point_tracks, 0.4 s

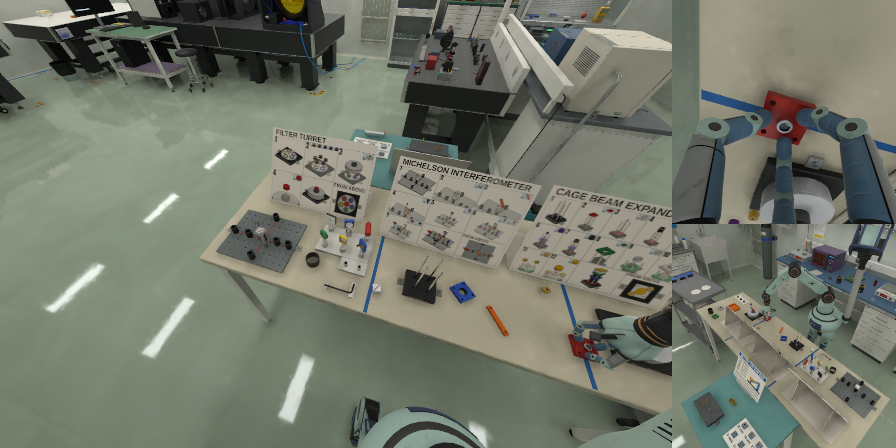R 692 334 610, 1 63 78, 50 -67 54, 31, tips 0 -23 146, 21 12 146, -20 11 146. Base. Camera 699, 0 -63 -78
0: (634.9, 335.1, 0.517)
1: (590.5, 355.0, 0.596)
2: (588.3, 337.0, 0.624)
3: (0.000, -0.023, 0.146)
4: (0.021, 0.012, 0.146)
5: (-0.020, 0.011, 0.146)
base: (0.000, 0.000, 0.000)

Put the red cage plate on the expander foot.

0: (649.5, 331.6, 0.492)
1: (603.1, 353.7, 0.570)
2: (596.7, 333.2, 0.600)
3: (0.000, -0.027, 0.146)
4: (0.023, 0.013, 0.146)
5: (-0.022, 0.012, 0.146)
